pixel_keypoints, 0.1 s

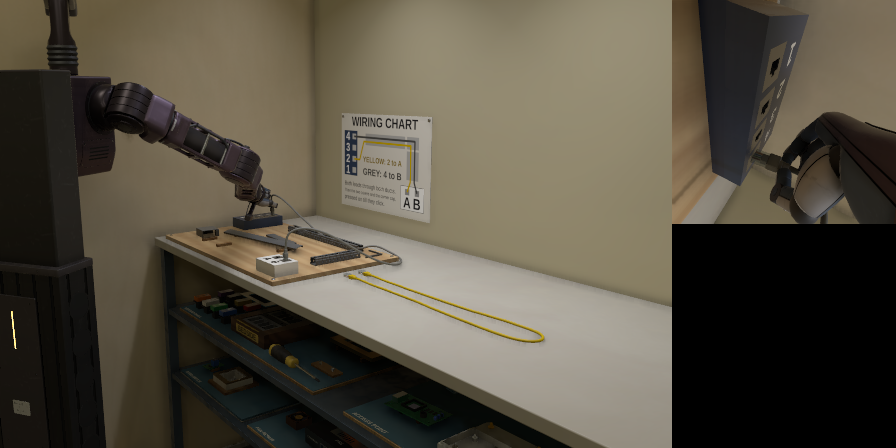R -194 -57 2139, 74 29 61, -59 -16 79, 0, tips 13 33 88, 16 45 91, 6 38 53, -9 36 47, -18 35 43. Base. Camera 1287, 0 -98 -20

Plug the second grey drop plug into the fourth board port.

R408457500440476500437474500t506524481i507473475m500499501r500500500l501499501 B500500500
